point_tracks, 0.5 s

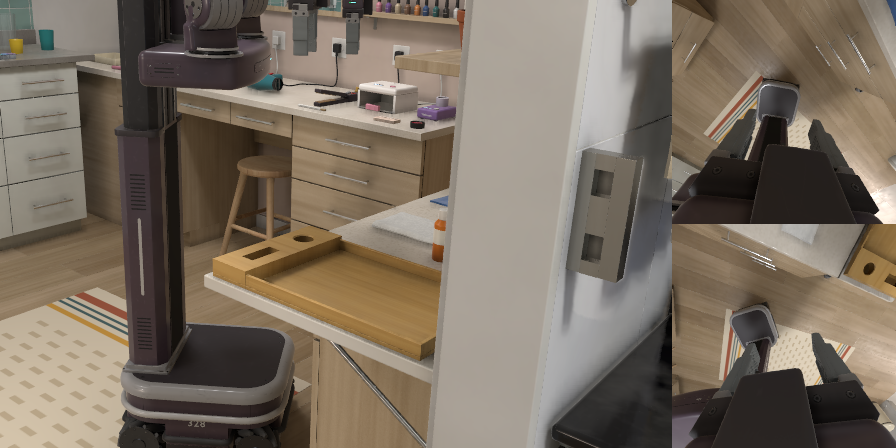R -61 -349 1521, -2 95 31, -16 30 -94, 76. L 41 -431 1879, -1 95 32, -6 32 -94, 76. Base. Camera 1311, 4 -95 -32
0: (304.6, -17.2, 1.484)
1: (308.8, 44.4, 1.566)
2: (299.3, 48.5, 1.476)
10: (352.7, -4.8, 1.840)
11: (351.0, 48.6, 1.834)
12: (352.7, 44.3, 1.924)
base: (0.000, 0.000, 0.000)

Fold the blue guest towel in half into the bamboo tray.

0: (327.2, 19.6, 1.572)
1: (339.1, 77.7, 1.634)
2: (321.5, 80.7, 1.570)
10: (365.7, 19.7, 1.850)
11: (369.9, 72.0, 1.852)
12: (371.0, 67.9, 1.924)
